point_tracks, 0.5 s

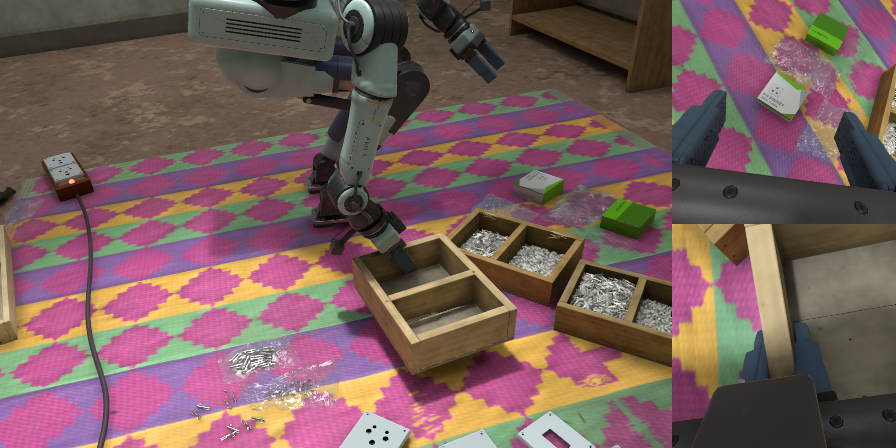R 143 77 1252, 54 60 60, 35 48 -80, 20. L 398 -389 1515, 70 70 10, -40 51 -76, 94. Camera 829, -8 -85 -53
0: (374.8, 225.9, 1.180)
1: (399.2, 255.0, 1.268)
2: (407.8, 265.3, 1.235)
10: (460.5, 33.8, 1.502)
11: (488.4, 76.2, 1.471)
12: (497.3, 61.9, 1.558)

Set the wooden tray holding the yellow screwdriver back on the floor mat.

0: (375.8, 248.0, 1.209)
1: (397.1, 273.0, 1.306)
2: (410.6, 290.1, 1.252)
10: (460.5, 33.8, 1.502)
11: (488.4, 76.1, 1.471)
12: (497.3, 61.9, 1.558)
